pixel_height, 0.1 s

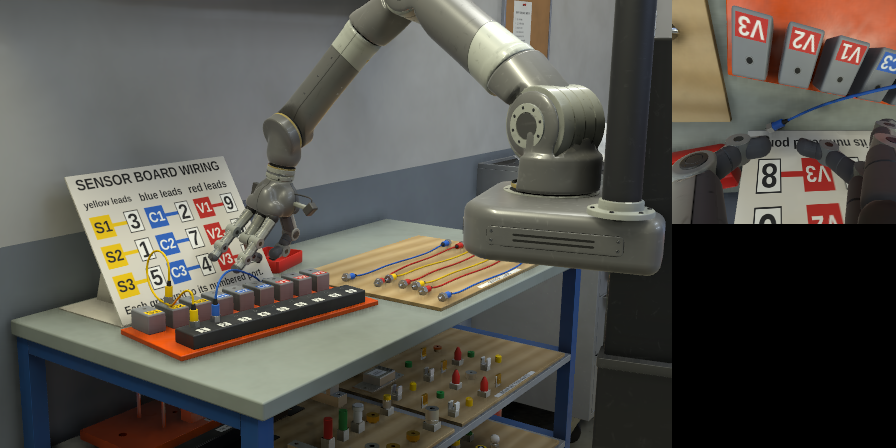R -147 440 1788, -18 98 5, -60 -7 -79, 30, tips 0 -28 158, 30 119 162, 0 25 160, -30 125 157. Base. Camera 506, 0 20 98, 100 -1 0

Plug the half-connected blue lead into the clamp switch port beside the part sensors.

R264267046498497501518t500492501i500506494m500509500r500500500
